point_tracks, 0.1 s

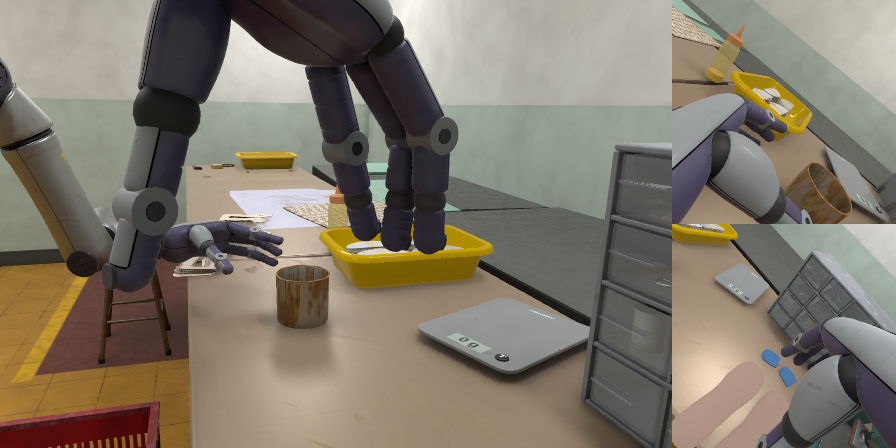R -27 5 235, -2 97 22, 81 -12 58, 106, tips 16 -12 136, 28 115 137, 5 116 138, -18 116 134. L -140 53 859, 84 37 -40, -50 24 -83, 106, tips 17 12 136, 28 -115 137, 6 -116 138, -18 -116 134. Camera 1083, 2 -97 -22
0: (272.3, -54.3, 0.209)
1: (132.5, 255.5, 0.199)
2: (379.3, 218.4, 0.272)
3: (0.016, -0.012, 0.136)
4: (0.028, 0.115, 0.137)
5: (0.005, 0.116, 0.138)
6: (-0.018, 0.116, 0.134)
10: (198.0, 227.8, 0.907)
11: (225.2, 266.6, 0.807)
12: (273.6, 244.3, 0.911)
13: (0.017, 0.012, 0.136)
14: (0.028, -0.115, 0.137)
15: (0.006, -0.116, 0.138)
16: (-0.018, -0.116, 0.134)

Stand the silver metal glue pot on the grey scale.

0: (272.5, -54.1, 0.209)
1: (132.8, 255.7, 0.199)
2: (379.5, 218.5, 0.272)
10: (209.4, 237.2, 0.896)
11: (238.3, 277.7, 0.796)
12: (285.9, 253.9, 0.900)
15: (0.005, -0.116, 0.138)
